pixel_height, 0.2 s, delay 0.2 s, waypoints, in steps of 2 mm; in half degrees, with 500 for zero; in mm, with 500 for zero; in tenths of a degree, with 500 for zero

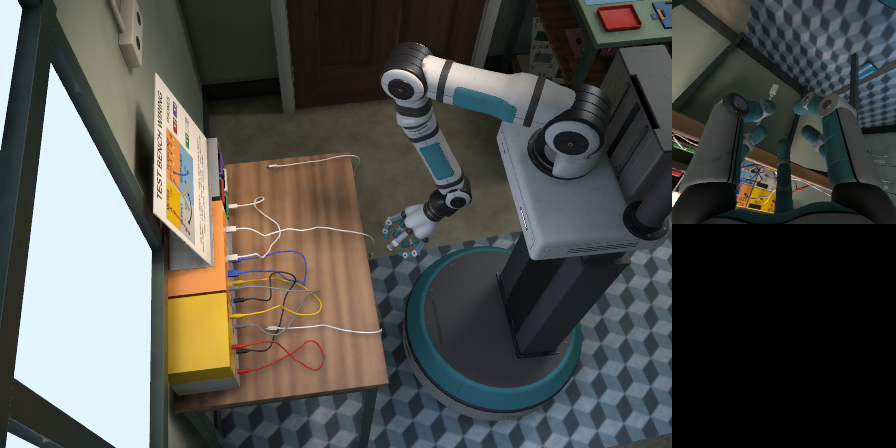R 162 1622 871, -55 82 -14, -7 -21 -98, 47, tips 0 -30 147, 30 -9 147, 19 26 147, -19 26 147, -30 -9 147. Base. Camera 2360, 0 87 50, 100 0 0

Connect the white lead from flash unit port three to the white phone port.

R393238361496478505492t500504499i496501499m497496499r503496499l505501499 B500500500
